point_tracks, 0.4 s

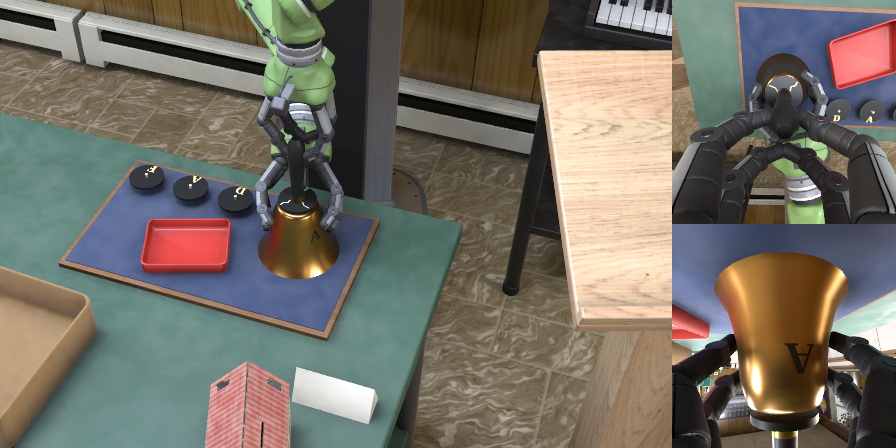R -57 -4 1421, -3 98 -18, 100 3 -2, 79, tips 18 -48 146, 18 47 146, -18 40 146, -18 -41 146. L -50 -116 1336, -1 71 70, -95 -23 21, 18, tips 18 17 146, 18 -17 146, -18 -5 145, -18 4 145. Base. Camera 1065, 1 -71 -70
0: (300.7, 143.9, 1.442)
1: (264.8, 219.6, 1.422)
2: (330.2, 221.6, 1.420)
3: (0.018, -0.048, 0.146)
4: (0.018, 0.047, 0.146)
5: (-0.018, 0.040, 0.146)
6: (-0.018, -0.041, 0.146)
10: (298.5, 72.4, 1.252)
11: (287.1, 139.1, 1.340)
12: (312.3, 144.8, 1.332)
13: (0.018, 0.017, 0.146)
14: (0.018, -0.017, 0.146)
15: (-0.018, -0.005, 0.145)
16: (-0.018, 0.004, 0.145)
base: (0.000, 0.000, 0.000)

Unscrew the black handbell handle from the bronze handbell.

0: (300.5, 144.0, 1.443)
1: (269.4, 219.6, 1.423)
2: (325.0, 221.4, 1.421)
3: (0.018, -0.026, 0.144)
4: (0.018, 0.010, 0.140)
5: (-0.018, 0.008, 0.138)
6: (-0.018, -0.007, 0.138)
10: (285.6, 73.3, 1.248)
11: (281.0, 146.2, 1.327)
12: (294.3, 139.6, 1.337)
13: (0.018, -0.015, 0.127)
14: (0.018, 0.028, 0.115)
15: (-0.018, 0.037, 0.111)
16: (-0.018, -0.037, 0.111)
